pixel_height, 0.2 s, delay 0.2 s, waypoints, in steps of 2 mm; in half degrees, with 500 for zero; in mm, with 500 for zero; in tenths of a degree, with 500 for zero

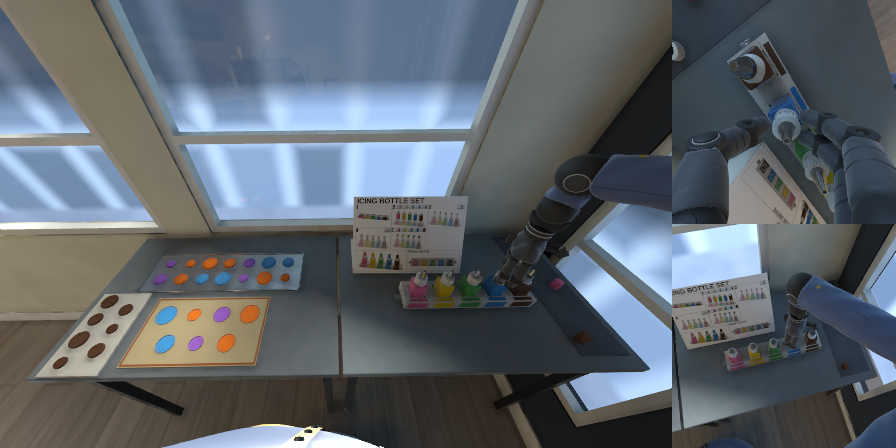R 541 603 436, 0 100 -1, -57 0 -82, 38, tips 0 -31 177, 15 29 178, -15 29 178. Base. Camera 1527, 0 66 75, 100 1 0

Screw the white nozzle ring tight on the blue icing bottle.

R503272462500453500501t500500500i500499500m500500500 B500500500
